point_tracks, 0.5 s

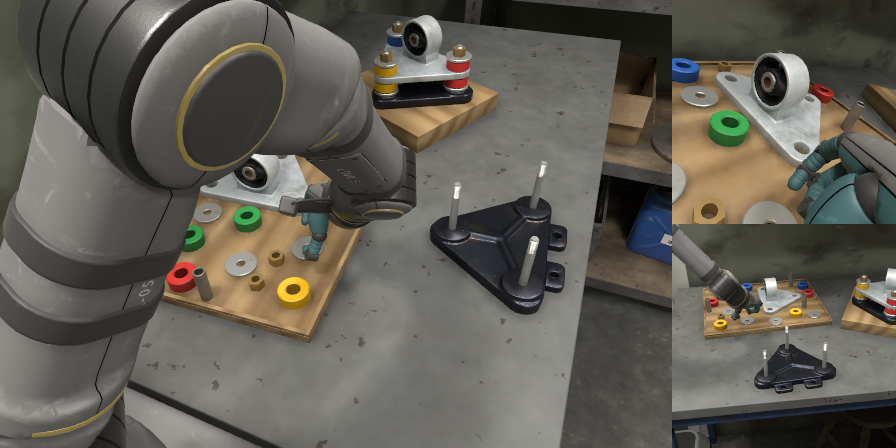R -42 20 698, -35 72 60, -9 -67 74, 28, tips 13 11 92, 13 67 92, 5 36 62. Base. Camera 516, -6 -74 -67
0: (335.2, 167.3, 0.626)
1: (304.4, 250.6, 0.680)
2: (302.6, 225.5, 0.716)
3: (0.013, 0.011, 0.092)
4: (0.013, 0.067, 0.092)
5: (0.005, 0.036, 0.062)
base: (0.000, 0.000, 0.000)

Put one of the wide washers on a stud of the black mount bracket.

0: (335.0, 170.6, 0.629)
1: (304.5, 254.1, 0.683)
2: (302.7, 227.4, 0.721)
3: (0.012, 0.009, 0.091)
4: (0.012, 0.070, 0.091)
5: (0.005, 0.036, 0.063)
